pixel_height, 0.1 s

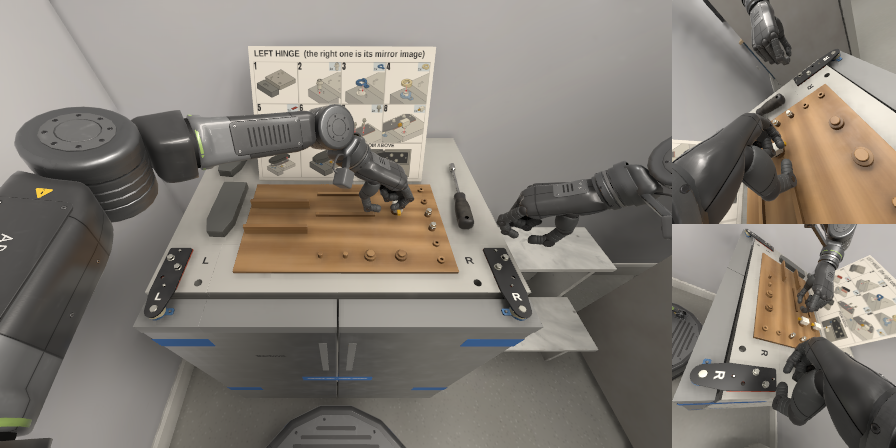R 341 402 306, 0 100 -1, -91 0 42, 6, tips 17 32 106, 18 62 108, 6 43 74, -10 40 66, -22 39 60. L 105 423 401, 8 100 -1, -100 8 -5, 8, tips 18 -30 107, 18 -64 108, 6 -44 74, -10 -40 66, -21 -39 59. Base. Head 0 43. Camera 466, 0 76 65, 100 0 0

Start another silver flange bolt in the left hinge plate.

R519239065500500500501t499500500i500500500m500500500r500500500l500500500 L409206043500501499500t500501500i500500500m500500500r500500500l500500500 B500500500
